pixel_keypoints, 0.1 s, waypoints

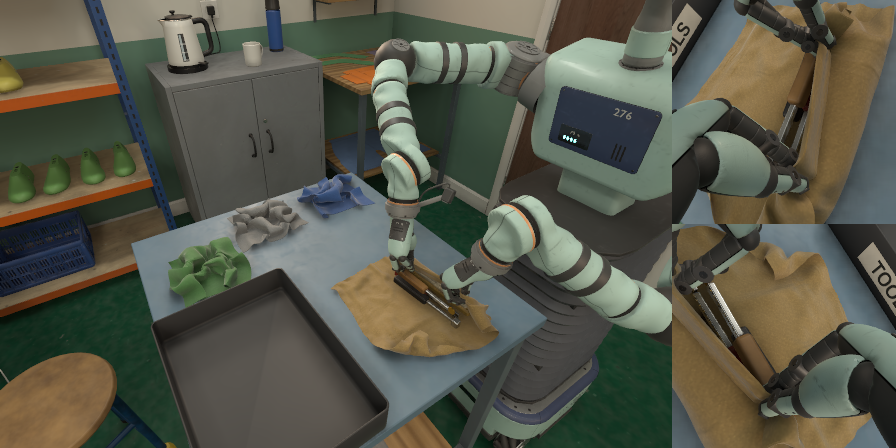R 149 85 767, 32 62 71, -47 76 -45, 0, tips 13 35 106, 19 43 106, 3 41 105. L 236 133 703, 32 62 72, 94 -31 -15, 0, tips 13 -35 106, 19 -43 106, 3 -40 106. Base. Camera 576, -1 -80 -60

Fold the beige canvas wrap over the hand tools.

R560507502572555502569567501t503526489i496482491m501493496 L618549501628602500618606500t502475490i496518492m502508495 B500500500
